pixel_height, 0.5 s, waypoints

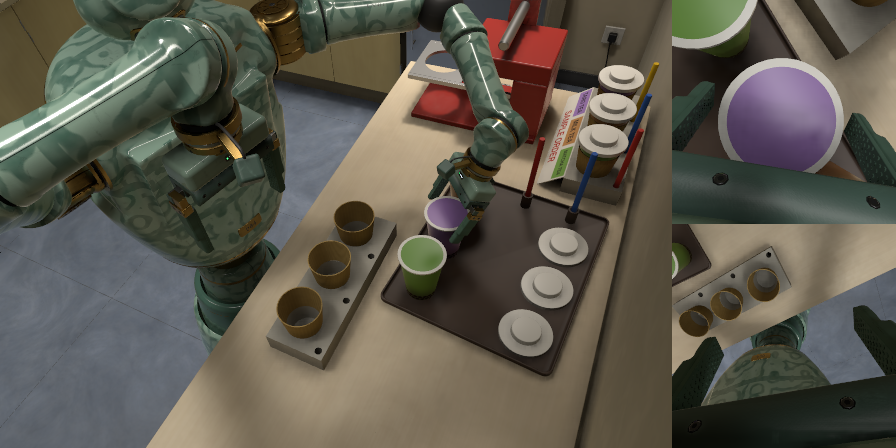R -166 467 419, 0 100 0, -67 0 -75, 110. L 134 818 682, -43 90 -10, -24 -1 97, 110. Base. Camera 936, -8 77 64, 99 11 0

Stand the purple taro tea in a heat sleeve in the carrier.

R240210470 L444215115500500500477 B500500500
